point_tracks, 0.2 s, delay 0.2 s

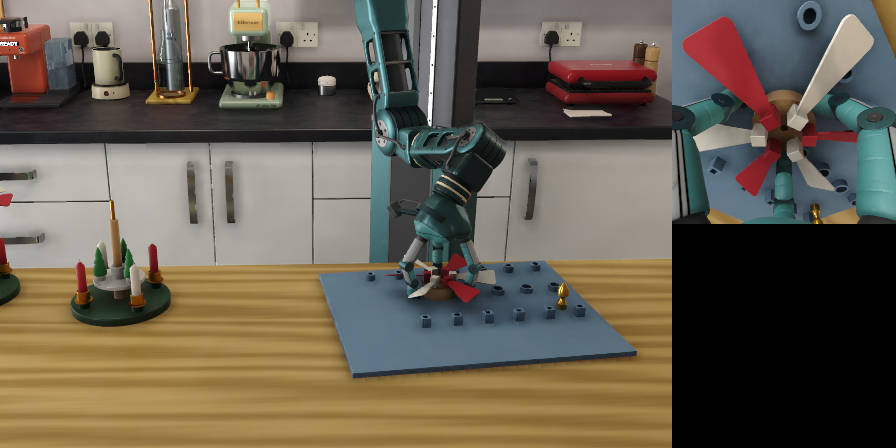R 177 104 1369, 0 94 35, 88 -16 44, 69, tips 0 -52 152, 33 19 152, -33 19 152. Base. Camera 600, 1 -94 -35
0: (442.0, 217.6, 1.327)
1: (416.7, 288.7, 1.349)
2: (459.9, 278.5, 1.388)
3: (0.000, -0.052, 0.152)
4: (0.033, 0.019, 0.152)
5: (-0.033, 0.019, 0.152)
base: (0.000, 0.000, 0.000)

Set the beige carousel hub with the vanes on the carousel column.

0: (441.0, 213.0, 1.324)
1: (421.9, 283.0, 1.351)
2: (453.4, 275.5, 1.380)
3: (0.000, -0.040, 0.151)
4: (0.021, 0.012, 0.149)
5: (-0.021, 0.012, 0.149)
base: (0.000, 0.000, -0.001)
